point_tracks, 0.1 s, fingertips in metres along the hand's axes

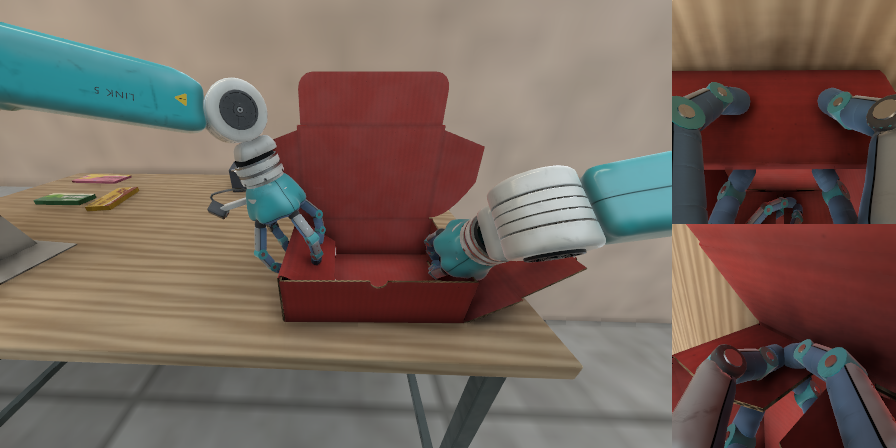R 177 61 422, -1 32 95, -69 68 -23, 2, tips 0 -7 122, 7 0 123, 0 8 122, -8 0 122. L -58 44 399, 32 84 45, -66 -14 74, 63, tips 0 38 123, 38 0 123, 0 -39 123, -39 0 123. Base. Head -2 28. Camera 1066, 0 -88 -47
0: (478.9, 241.8, 0.309)
1: (443.3, 254.5, 0.425)
2: (435.7, 263.6, 0.420)
3 thumb: (0.000, -0.007, 0.122)
4 index: (0.007, 0.000, 0.123)
5 middle: (0.000, 0.008, 0.122)
6 ring: (-0.008, 0.000, 0.122)
10: (266.1, 182.7, 0.346)
11: (285.7, 245.2, 0.430)
12: (314.7, 256.9, 0.369)
13 thumb: (0.000, 0.038, 0.123)
14 index: (0.038, 0.000, 0.123)
15 middle: (0.000, -0.039, 0.123)
16 ring: (-0.039, 0.000, 0.123)
base: (0.000, 0.000, 0.000)
head: (-0.031, 0.490)

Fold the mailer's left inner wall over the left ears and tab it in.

0: (478.7, 242.7, 0.309)
1: (442.9, 255.2, 0.425)
2: (435.9, 263.7, 0.421)
3 thumb: (0.000, 0.006, 0.114)
4 index: (-0.015, 0.000, 0.108)
5 middle: (0.000, -0.011, 0.110)
6 ring: (0.013, 0.000, 0.107)
10: (276.2, 190.9, 0.352)
11: (287.8, 251.4, 0.436)
12: (316.8, 265.9, 0.379)
13 thumb: (0.000, 0.038, 0.124)
15 middle: (0.000, -0.036, 0.123)
16 ring: (-0.038, 0.000, 0.124)
